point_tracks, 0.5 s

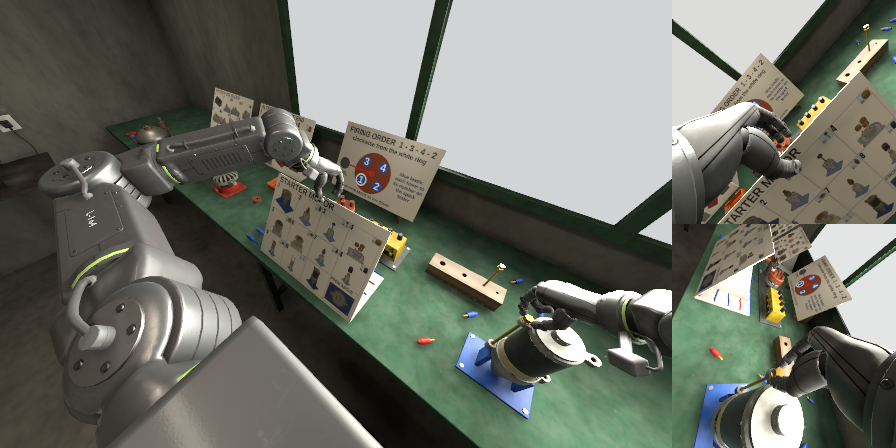R 362 174 416, 0 71 70, -29 -67 68, 4, tips 13 28 104, 13 52 105, 6 36 62, -8 34 55, -18 33 50. L -18 -73 567, 0 71 70, -76 46 -46, 33, tips 12 -16 105, 20 -62 105, 5 -63 106, -8 -34 55, -18 -33 50. Base. Camera 665, 0 -71 -70
0: (579.2, 282.9, 0.332)
1: (535.6, 323.0, 0.408)
2: (524.3, 310.9, 0.424)
3: (0.013, 0.028, 0.104)
4: (0.013, 0.052, 0.105)
5: (0.006, 0.036, 0.062)
6: (-0.008, 0.034, 0.055)
7: (-0.018, 0.033, 0.050)
10: (326.5, 149.5, 0.483)
11: (319.5, 198.4, 0.555)
12: (335.9, 190.1, 0.580)
13: (0.012, -0.016, 0.105)
14: (0.020, -0.062, 0.105)
15: (0.005, -0.063, 0.106)
16: (-0.008, -0.034, 0.055)
17: (-0.018, -0.033, 0.050)
base: (0.000, 0.000, 0.000)

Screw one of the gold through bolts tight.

0: (578.7, 283.2, 0.332)
1: (531.5, 322.5, 0.409)
2: (527.7, 312.0, 0.423)
3: (0.013, 0.040, 0.100)
4: (0.015, 0.039, 0.100)
5: (0.006, 0.036, 0.059)
6: (-0.008, 0.034, 0.052)
7: (-0.017, 0.033, 0.048)
10: (326.6, 149.6, 0.483)
11: (319.5, 198.5, 0.555)
12: (336.0, 190.1, 0.580)
